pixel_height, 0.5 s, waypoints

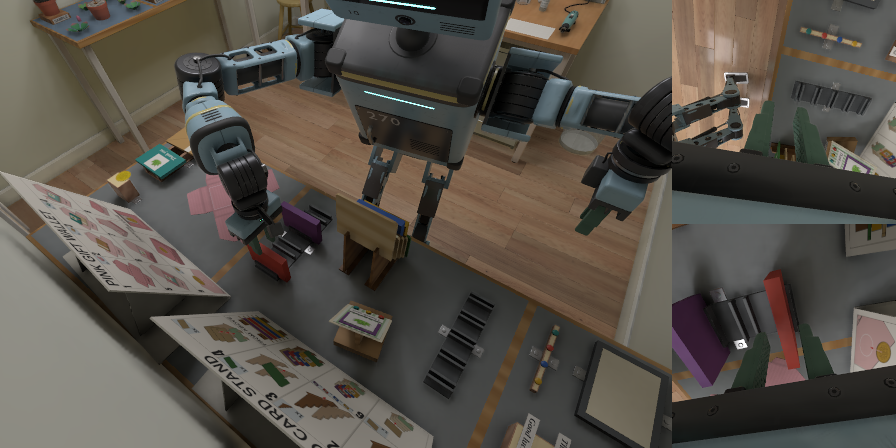R -183 664 461, 0 100 0, -59 0 -81, 33. L 403 485 369, 0 100 0, -58 0 -81, 22. Base. Camera 785, -2 79 61, 100 3 0

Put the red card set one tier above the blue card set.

R266251084500500499500 L586220301 B500500500
